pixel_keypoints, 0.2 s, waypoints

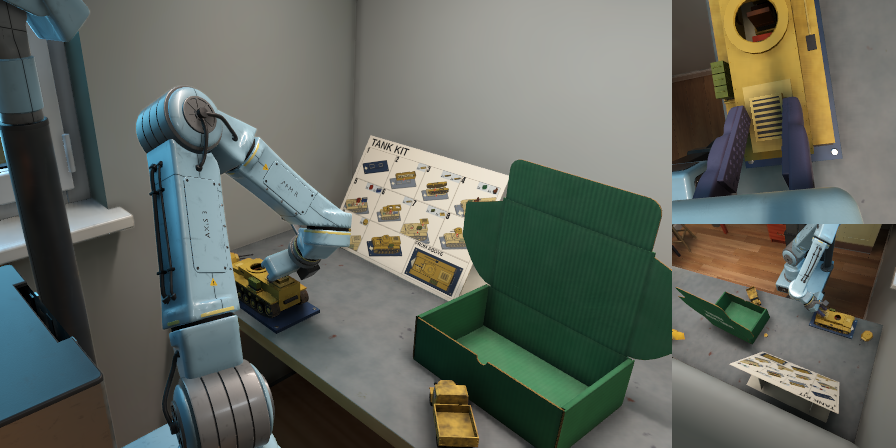R -106 99 1171, -47 47 74, 73 -27 63, 27. Camera 663, 1 -91 -41

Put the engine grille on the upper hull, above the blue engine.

R473530499437575496459562502
